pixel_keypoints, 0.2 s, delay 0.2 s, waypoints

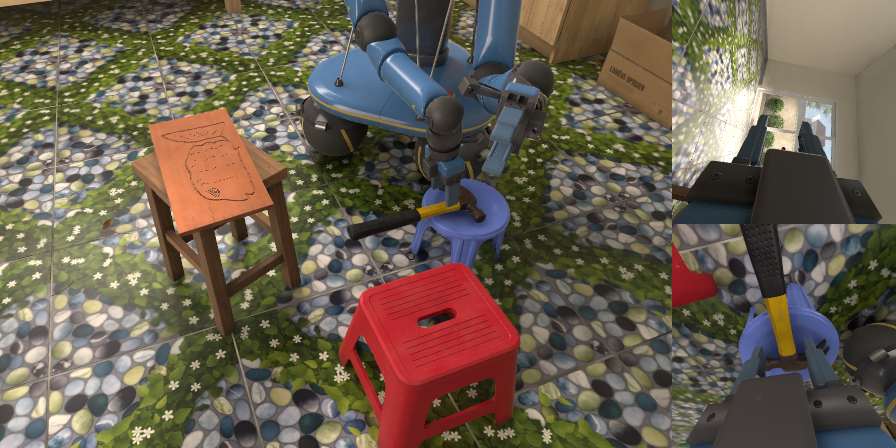R 256 -75 1173, 16 65 74, -36 -66 66, 56. L 234 -105 719, -46 63 -63, 0 -71 -70, 45. Camera 1004, 0 -71 -70

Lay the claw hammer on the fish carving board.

R604413526612483522597455523 L678330499
